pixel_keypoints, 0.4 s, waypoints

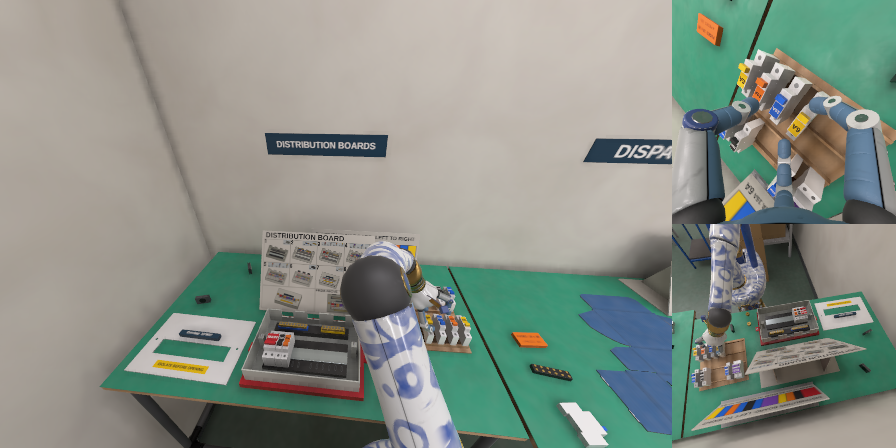R 313 289 716, 54 74 40, -84 43 33, 65, tips 0 -40 146, 35 21 147, -35 20 146. Base. Camera 720, 0 -86 -51

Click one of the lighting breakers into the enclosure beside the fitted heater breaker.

R581604511607634513584644508t500505500i495497500m505497500 B500500500
